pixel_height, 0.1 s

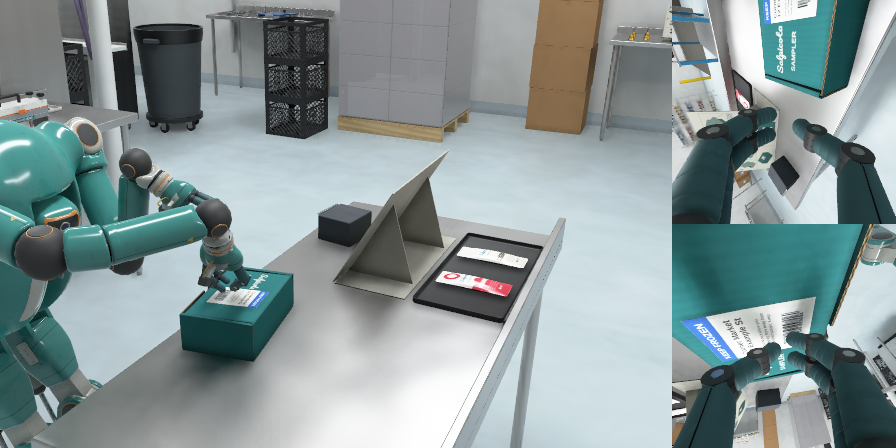R -224 686 1352, 1 85 52, -95 -15 28, 5, tips 0 -11 145, 12 11 146, -12 11 147. L -269 620 1509, 77 63 -8, -60 77 24, 16, tips 0 17 145, 12 -16 147, -12 -16 146. Base. Camera 797, 0 37 93, 100 -1 0

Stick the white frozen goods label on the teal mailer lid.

R224285106500500500501t500500500i500500500m500500500 L216228177500500500501t500500500i500500500m500500500 B500500500
